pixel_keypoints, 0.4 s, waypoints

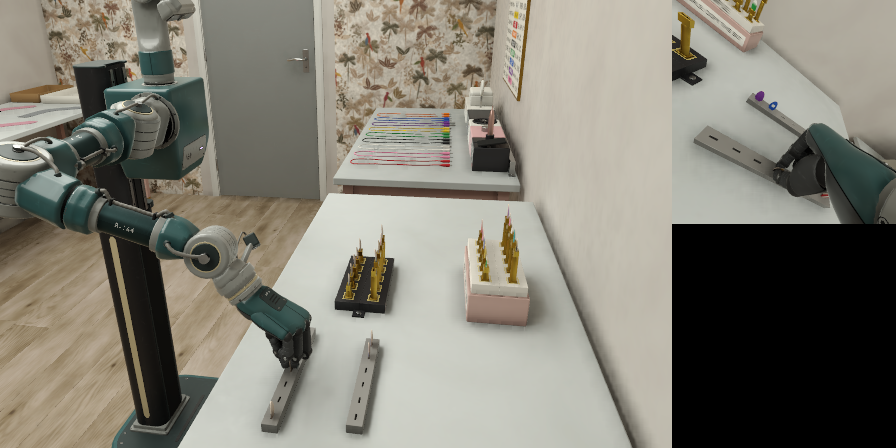R -73 221 890, 6 93 37, 96 5 -27, 0, tips 15 38 125, 17 52 126, 6 43 73, -10 40 65, -21 39 59. Base. Camera 579, -2 -92 -39

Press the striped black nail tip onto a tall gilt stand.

R452588503452684504463686504t500503500i500499499m500500497r499501499l501500499 B500500500
